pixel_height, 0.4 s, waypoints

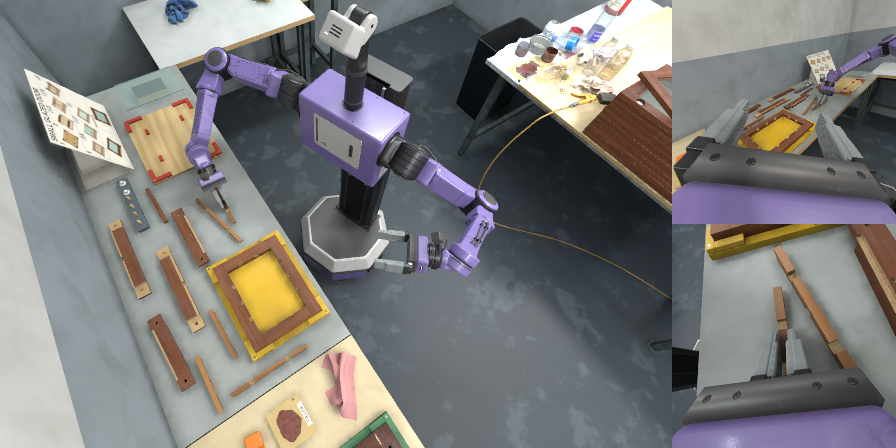R -398 1157 680, 37 71 -60, -85 0 -52, 13. L 147 835 359, -98 7 16, 18 30 94, 94. Base. Camera 1179, 3 89 46, 100 -3 0

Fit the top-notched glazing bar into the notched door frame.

R220199062499500501487 L379248344
